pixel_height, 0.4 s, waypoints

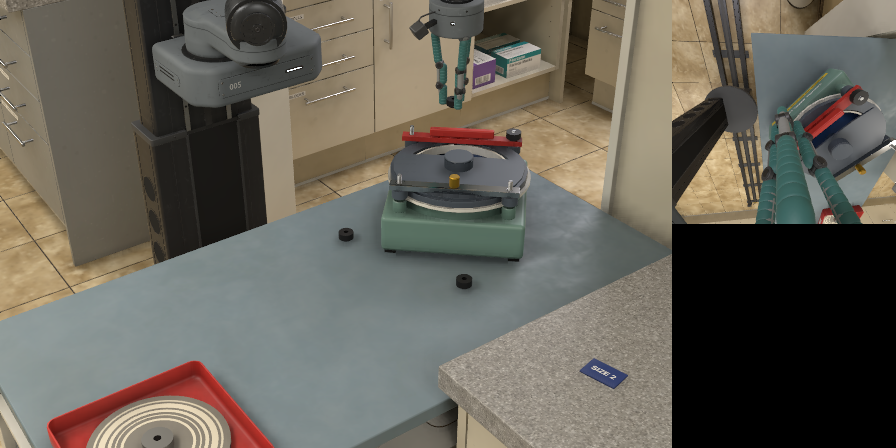R 201 819 1761, 0 100 0, 97 0 -23, 25. Base. Camera 993, -2 53 85, 100 3 0

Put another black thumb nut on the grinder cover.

R422090212500409501495
